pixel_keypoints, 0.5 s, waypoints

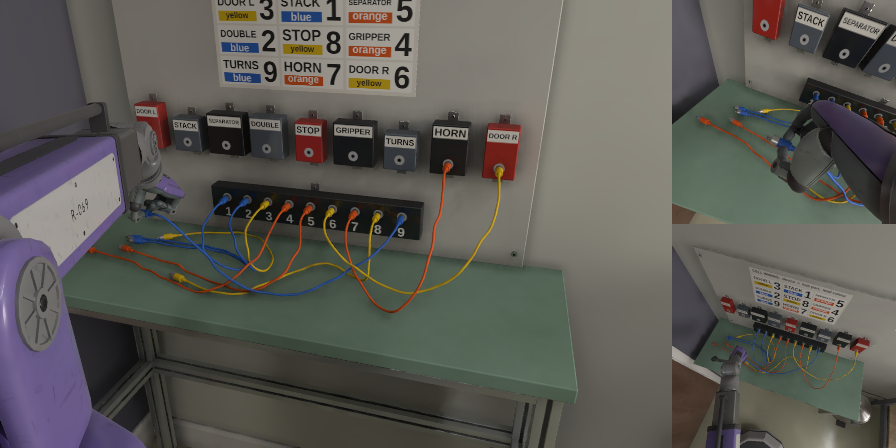R -366 -11 1049, -36 80 47, 37 -34 86, 0, tips 18 36 104, 19 59 104, 7 33 70, -8 29 65, -17 31 56. Base. Camera 1367, -1 -91 -42

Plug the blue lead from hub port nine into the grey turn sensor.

R372364466355447481364443478t501509495i502490494m500500500r500500499l501500501 B500500500
